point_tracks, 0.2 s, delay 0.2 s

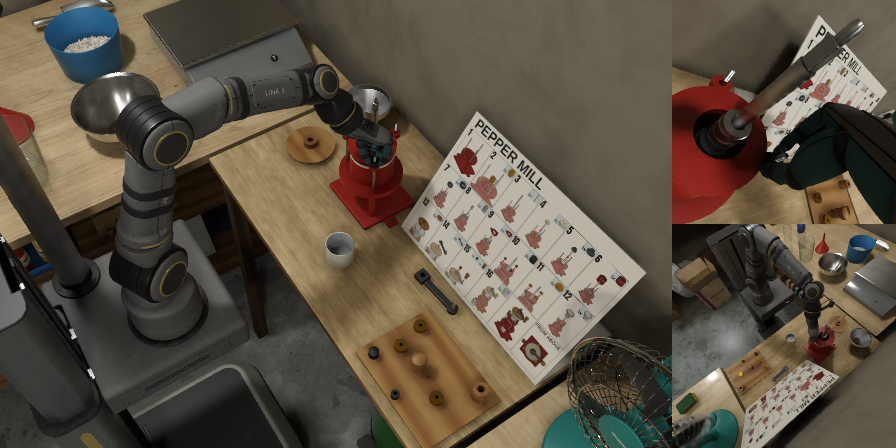R 75 -123 1315, 1 60 80, 98 13 -12, 5, tips 14 27 105, 13 51 105, 6 38 52. Base. Camera 1183, 0 -58 -81
0: (375.9, 114.4, 1.218)
1: (367.5, 158.7, 1.316)
2: (380.2, 160.3, 1.313)
3: (0.014, 0.027, 0.105)
4: (0.013, 0.051, 0.105)
5: (0.006, 0.038, 0.052)
base: (0.000, 0.000, 0.000)

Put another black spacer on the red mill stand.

0: (376.1, 114.7, 1.218)
1: (366.5, 158.8, 1.316)
2: (381.5, 160.6, 1.313)
3: (0.013, 0.024, 0.105)
4: (0.013, 0.054, 0.105)
